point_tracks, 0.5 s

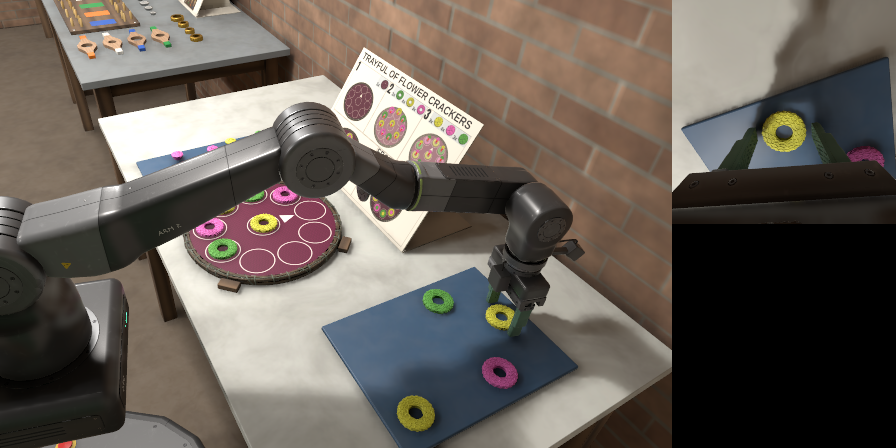R 302 160 956, -5 77 63, 25 62 -74, 70. Base. Camera 739, 4 -77 -63
0: (520.4, 263.4, 0.880)
1: (491.0, 293.8, 0.989)
2: (515.1, 330.9, 0.922)
base: (0.000, 0.000, 0.000)

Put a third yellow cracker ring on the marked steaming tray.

0: (520.7, 259.5, 0.874)
1: (493.1, 293.3, 0.978)
2: (513.3, 324.2, 0.923)
